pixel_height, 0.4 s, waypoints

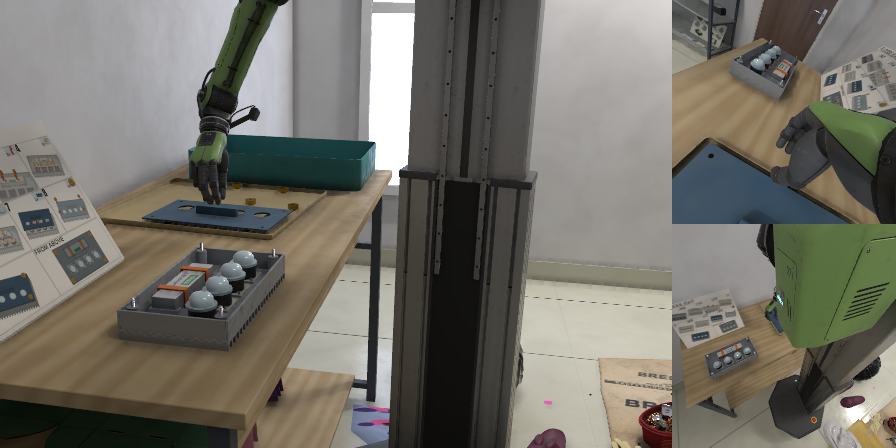R -247 374 1460, 10 99 -3, -23 -1 -97, 27, tips 15 26 124, 24 68 125, 6 68 125, -10 40 66. Base. Camera 461, 0 28 96, 100 -2 0

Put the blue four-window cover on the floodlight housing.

R215178104501502505501t500499500i500500500m500500500r500500500 B500500500
